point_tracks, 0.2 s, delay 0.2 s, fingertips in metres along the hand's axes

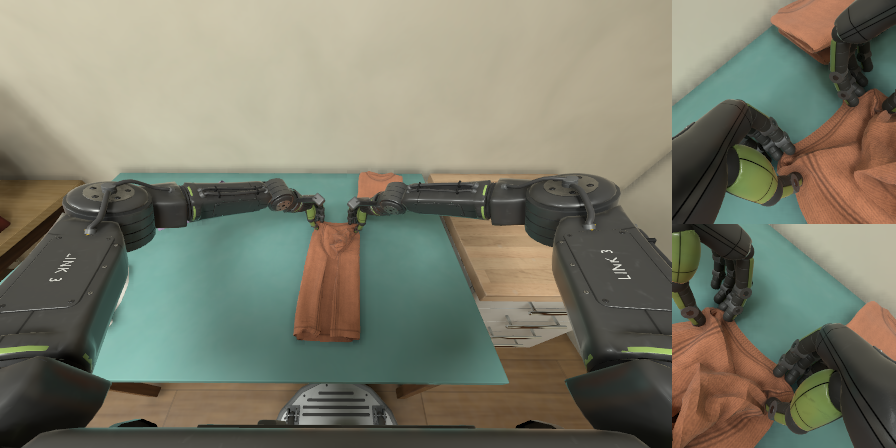R 60 3 741, -21 71 67, -31 -70 64, 23, tips 15 26 124, 21 64 126, 4 64 125, -13 66 121, -28 66 109. L -59 -6 749, 21 71 67, -31 70 -64, 20, tips 15 -28 125, 21 -62 126, 4 -64 125, -13 -64 122, -28 -66 109. Base. Head 0 48. Camera 1370, 0 -67 -74
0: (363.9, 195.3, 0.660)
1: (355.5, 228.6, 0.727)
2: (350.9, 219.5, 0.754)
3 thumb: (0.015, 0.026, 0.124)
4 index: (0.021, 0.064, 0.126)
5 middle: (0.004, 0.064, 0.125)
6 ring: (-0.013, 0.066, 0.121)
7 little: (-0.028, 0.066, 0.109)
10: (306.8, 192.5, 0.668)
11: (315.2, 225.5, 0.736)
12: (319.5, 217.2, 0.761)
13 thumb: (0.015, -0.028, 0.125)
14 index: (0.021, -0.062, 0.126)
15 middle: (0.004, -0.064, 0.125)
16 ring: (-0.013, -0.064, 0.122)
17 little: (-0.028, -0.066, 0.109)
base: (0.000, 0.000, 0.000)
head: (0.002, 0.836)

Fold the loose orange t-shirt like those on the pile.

0: (364.2, 196.5, 0.660)
1: (355.0, 228.3, 0.732)
2: (351.7, 221.8, 0.751)
3 thumb: (0.015, 0.030, 0.124)
4 index: (0.021, 0.055, 0.126)
5 middle: (0.004, 0.056, 0.125)
6 ring: (-0.013, 0.059, 0.121)
7 little: (-0.028, 0.058, 0.109)
10: (306.4, 193.7, 0.668)
11: (315.8, 224.7, 0.742)
12: (318.3, 220.0, 0.756)
13 thumb: (0.015, -0.038, 0.125)
14 index: (0.021, -0.051, 0.125)
15 middle: (0.004, -0.056, 0.125)
16 ring: (-0.013, -0.056, 0.122)
17 little: (-0.028, -0.058, 0.109)
head: (0.005, 0.835)
